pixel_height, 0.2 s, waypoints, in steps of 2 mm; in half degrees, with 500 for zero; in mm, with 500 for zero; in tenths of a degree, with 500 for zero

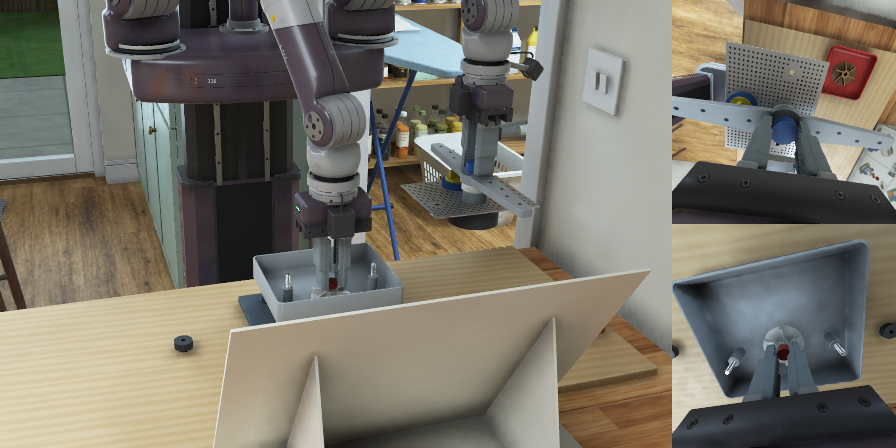R 4 543 1054, 0 100 0, 95 0 31, 16. L 218 423 1197, 1 100 -1, 31 -1 -95, 31. Base. Camera 1519, 1 40 92, 100 -2 0

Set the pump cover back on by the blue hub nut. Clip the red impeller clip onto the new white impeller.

R330280484500500500484 L477160549500500500469 B500500500
